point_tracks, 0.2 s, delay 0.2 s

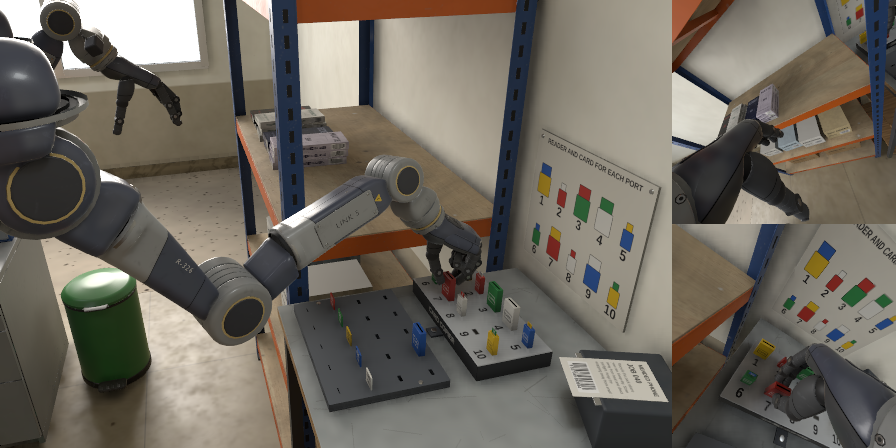R 196 89 996, 1 86 51, 98 -12 18, 14, tips 15 31 124, 23 59 126, 7 61 126, -10 43 56, -22 41 51. L -372 -197 1143, 2 90 44, -85 24 -46, 96, tips 15 12 123, 21 -106 124, 4 -106 125, -13 -107 122, -28 -104 102. Base. Camera 583, -2 -90 -44
0: (455.3, 214.3, 0.935)
1: (439.3, 276.1, 0.993)
2: (457.7, 273.6, 0.999)
3: (0.015, 0.031, 0.124)
4: (0.023, 0.059, 0.126)
5: (0.007, 0.061, 0.126)
6: (-0.010, 0.043, 0.056)
7: (-0.022, 0.041, 0.051)
10: (136.7, 61.1, 1.090)
11: (116.6, 127.9, 1.116)
12: (175.5, 118.4, 1.170)
13: (0.015, 0.012, 0.123)
14: (0.021, -0.106, 0.124)
15: (0.004, -0.106, 0.125)
16: (-0.013, -0.107, 0.122)
17: (-0.028, -0.104, 0.102)
base: (0.000, 0.000, 0.000)

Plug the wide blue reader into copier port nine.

0: (455.9, 206.3, 0.927)
1: (437.4, 269.4, 0.985)
2: (460.6, 266.2, 0.992)
3: (0.015, 0.028, 0.124)
4: (0.023, 0.065, 0.126)
5: (0.006, 0.066, 0.126)
6: (-0.010, 0.041, 0.061)
7: (-0.021, 0.039, 0.058)
10: (136.9, 61.1, 1.090)
11: (116.8, 128.0, 1.116)
12: (175.7, 118.5, 1.169)
